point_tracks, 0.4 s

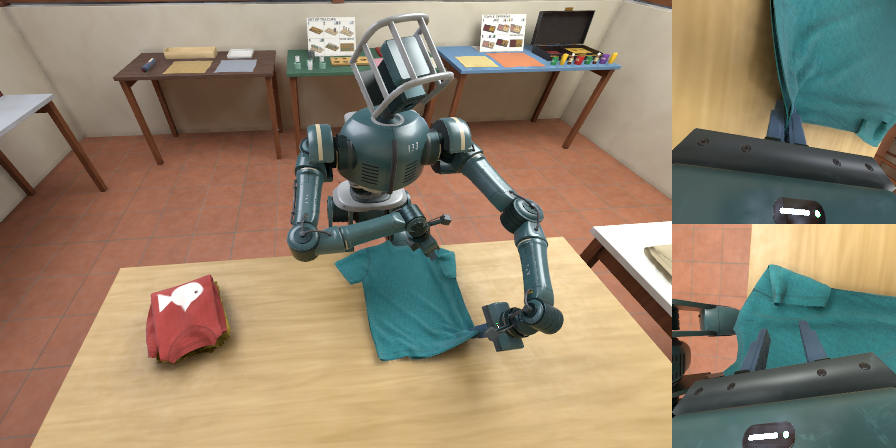R 300 89 1006, 44 51 74, 38 64 -66, 41. L 383 302 853, -35 47 81, -12 -88 45, 3. Base. Camera 842, 1 -72 -70
0: (418.5, 232.5, 0.917)
1: (421.9, 243.8, 1.026)
2: (432.9, 257.0, 0.985)
10: (508.8, 323.5, 0.756)
11: (472.5, 328.1, 0.858)
12: (475.2, 336.6, 0.848)
base: (0.000, 0.000, 0.000)

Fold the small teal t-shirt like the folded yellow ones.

0: (429.3, 230.4, 0.949)
1: (431.7, 241.1, 1.059)
2: (443.2, 253.5, 1.018)
10: (508.9, 323.6, 0.756)
11: (472.7, 328.6, 0.858)
12: (475.0, 336.1, 0.849)
